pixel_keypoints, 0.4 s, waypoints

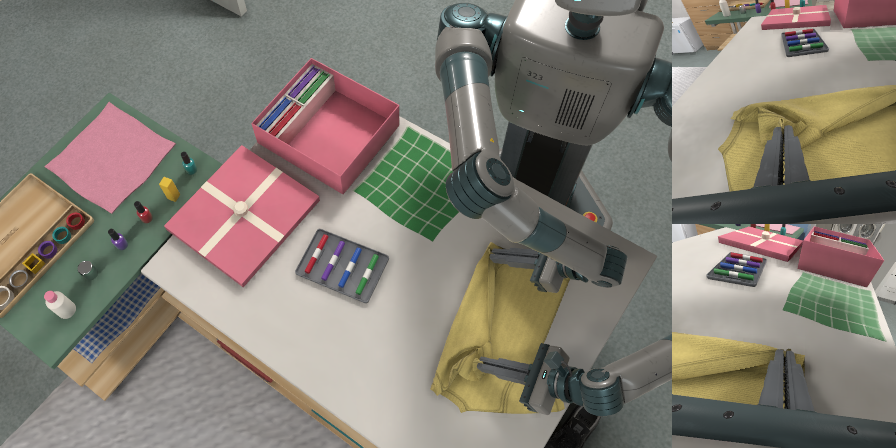R 371 73 1614, -68 -5 73, 43 -83 35, 3. L 319 301 1503, -68 -5 73, 44 -83 35, 3. Base. Camera 1527, -8 -45 -89

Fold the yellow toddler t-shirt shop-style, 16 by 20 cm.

R706551495658549496660539494 L697724488648701488645712489 B500500500
